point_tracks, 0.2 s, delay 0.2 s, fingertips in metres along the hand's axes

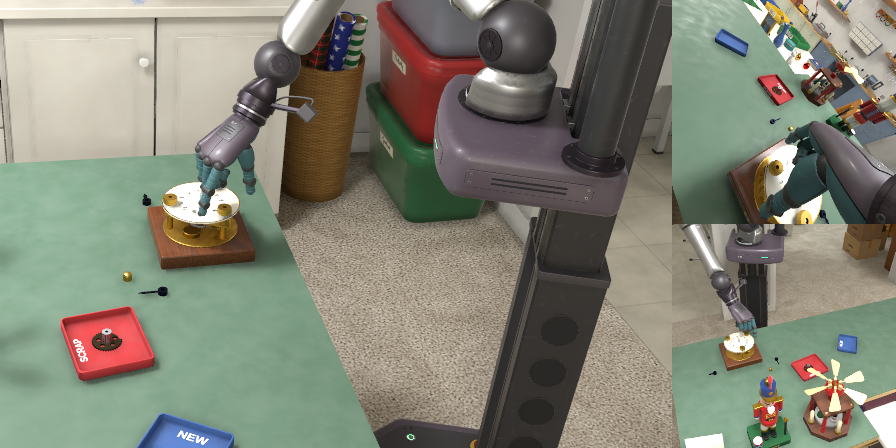R -182 -42 1647, -10 83 54, -68 34 -65, 65, tips 15 -8 124, 15 98 126, 6 44 75, -10 40 66, -21 39 59. Base. Camera 977, 11 -84 -54
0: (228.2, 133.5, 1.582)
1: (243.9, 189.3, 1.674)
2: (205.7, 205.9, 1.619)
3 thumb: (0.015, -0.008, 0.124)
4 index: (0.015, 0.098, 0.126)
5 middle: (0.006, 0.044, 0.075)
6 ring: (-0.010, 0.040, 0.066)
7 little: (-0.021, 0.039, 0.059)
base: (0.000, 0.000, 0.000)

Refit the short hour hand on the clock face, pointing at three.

0: (217.1, 119.4, 1.591)
1: (217.2, 175.7, 1.679)
2: (211.0, 192.3, 1.631)
3 thumb: (0.015, 0.011, 0.113)
4 index: (0.016, 0.077, 0.107)
